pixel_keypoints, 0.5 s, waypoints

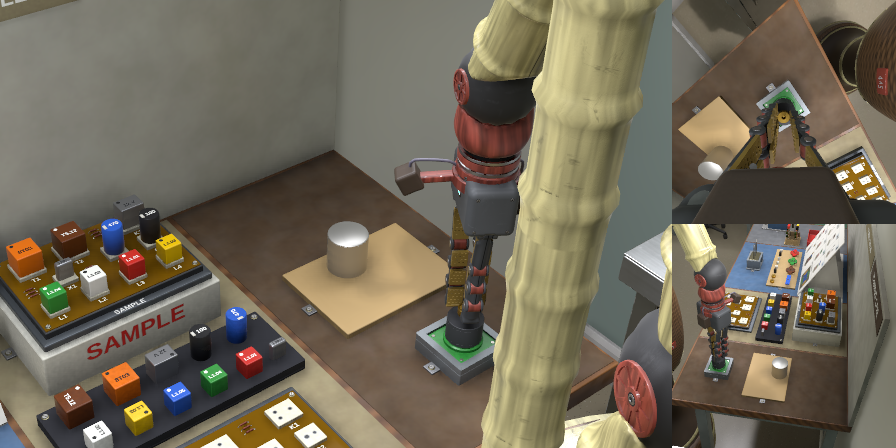R 148 83 1244, -3 79 61, 9 61 -79, 18. Camera 1744, 3 -79 -61

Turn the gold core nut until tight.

R643483500648601496613621504
